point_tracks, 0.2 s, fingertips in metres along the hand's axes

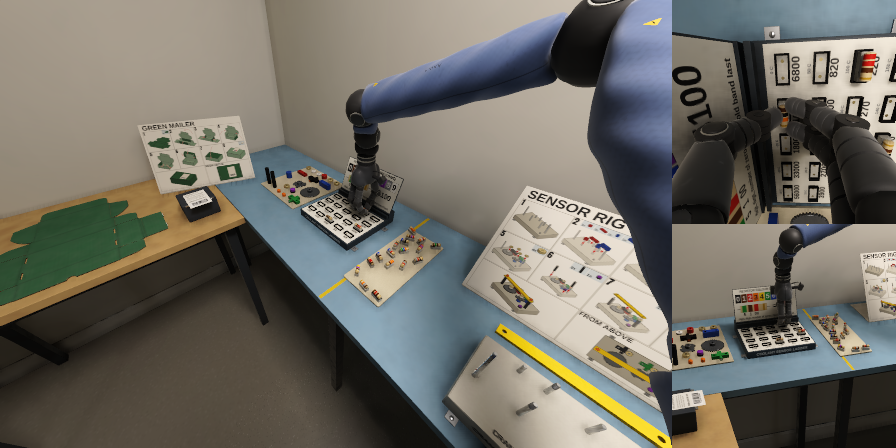R 108 -64 851, 6 77 63, -82 40 -41, 2, tips 0 -13 176, 15 10 178, -15 13 177. Camera 540, 0 -78 -62
0: (364.7, 177.2, 0.775)
1: (366.1, 204.9, 0.855)
2: (361.6, 207.1, 0.846)
3 thumb: (0.000, -0.013, 0.176)
4 index: (0.015, 0.010, 0.178)
5 middle: (-0.015, 0.013, 0.177)

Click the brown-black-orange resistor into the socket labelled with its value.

0: (364.3, 181.1, 0.783)
1: (365.5, 208.3, 0.863)
2: (361.5, 210.3, 0.855)
3 thumb: (0.000, 0.010, 0.164)
4 index: (0.015, -0.009, 0.169)
5 middle: (-0.015, -0.003, 0.170)
